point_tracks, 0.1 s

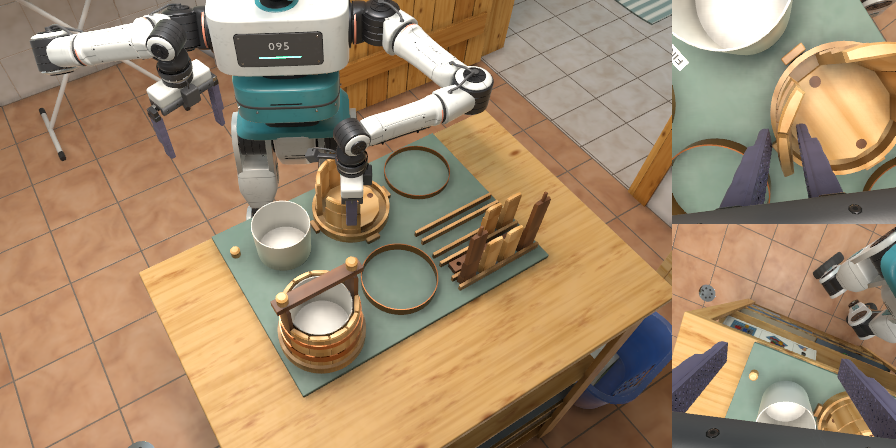R -316 -200 1388, 3 58 81, 71 -58 39, 128. L 37 -24 1466, 2 59 81, -1 -81 59, 30. Base. Camera 1282, -2 -58 -81
0: (182.1, 93.9, 1.290)
1: (167.3, 151.8, 1.359)
2: (220.1, 117.0, 1.417)
10: (350.5, 180.2, 1.369)
11: (350.2, 204.7, 1.480)
12: (350.7, 221.4, 1.451)
base: (0.000, 0.000, 0.000)

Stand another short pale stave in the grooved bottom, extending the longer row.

10: (350.5, 174.3, 1.353)
11: (350.2, 199.6, 1.464)
12: (350.7, 216.3, 1.435)
